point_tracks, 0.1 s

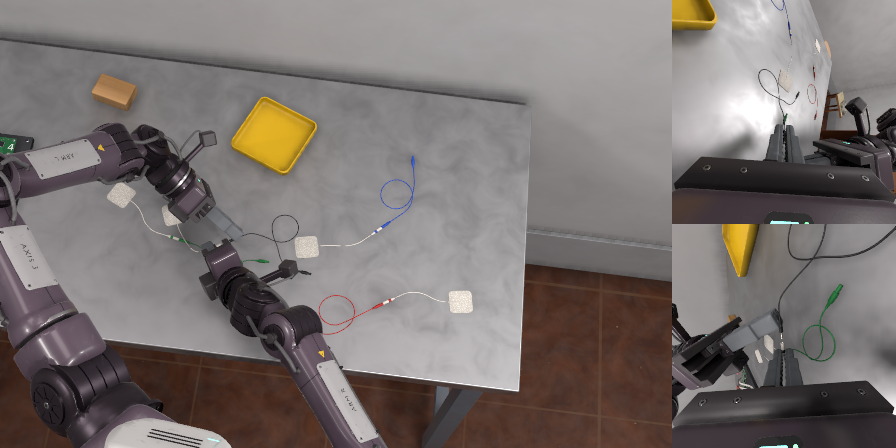R -214 47 1710, -43 -41 81, 26 80 54, 4. L -173 13 1716, 67 64 38, 22 31 -92, 3. Camera 1634, 4 -39 -92
0: (233.8, 282.6, 1.613)
1: (206.6, 245.0, 1.703)
2: (211.3, 256.0, 1.716)
10: (181.8, 184.8, 1.671)
11: (234.2, 232.9, 1.705)
12: (232.4, 228.5, 1.727)

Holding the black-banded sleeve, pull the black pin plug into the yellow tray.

0: (233.7, 282.7, 1.613)
1: (206.8, 245.9, 1.704)
2: (210.8, 255.3, 1.715)
10: (186.7, 183.0, 1.672)
11: (238.9, 230.6, 1.708)
12: (237.3, 226.8, 1.727)
